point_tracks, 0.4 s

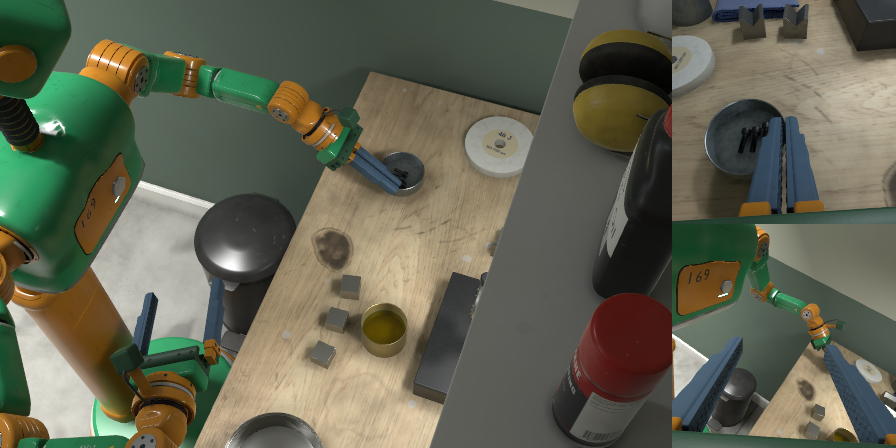R -190 91 1093, 1 -70 71, 95 -21 -22, 80. L 95 -67 1491, 76 57 33, -38 79 -49, 3. Camera 1291, -5 -52 -86
0: (168.8, 374.9, 1.007)
1: (146.6, 303.4, 1.104)
2: (219.8, 287.7, 1.082)
10: (337.6, 141.4, 1.452)
11: (388.5, 188.7, 1.486)
12: (393.2, 178.4, 1.497)

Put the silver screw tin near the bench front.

0: (169.1, 375.3, 1.007)
1: (147.0, 303.8, 1.104)
2: (220.1, 288.1, 1.082)
10: (322.1, 134.3, 1.480)
11: (371.8, 182.5, 1.512)
12: (378.6, 166.1, 1.531)
